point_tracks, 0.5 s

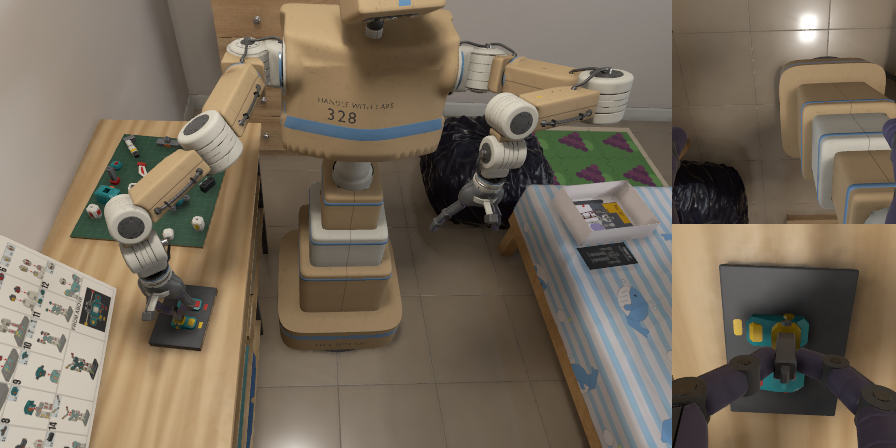R -363 196 981, -4 62 78, -100 -9 2, 6, tips 0 -11 144, 0 12 144. L 303 5 1019, -7 61 79, -100 1 -9, 126, tips 0 75 146, 0 -74 147. Base. Camera 1784, 7 -61 -79
0: (159.7, 282.3, 0.888)
1: (179.9, 310.5, 0.981)
2: (168.3, 309.3, 0.981)
3: (0.000, -0.011, 0.144)
4: (0.000, 0.012, 0.144)
10: (481.3, 191.2, 0.924)
11: (433.8, 225.5, 1.012)
12: (494.2, 225.0, 1.025)
13: (0.000, 0.075, 0.146)
14: (0.000, -0.074, 0.147)
base: (0.000, 0.000, 0.000)

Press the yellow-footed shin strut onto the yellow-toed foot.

0: (159.1, 282.0, 0.888)
1: (181.4, 310.3, 0.982)
2: (165.7, 308.7, 0.982)
3: (0.000, -0.016, 0.145)
4: (0.000, 0.017, 0.145)
10: (481.1, 190.9, 0.924)
11: (433.7, 225.2, 1.012)
12: (494.1, 224.8, 1.025)
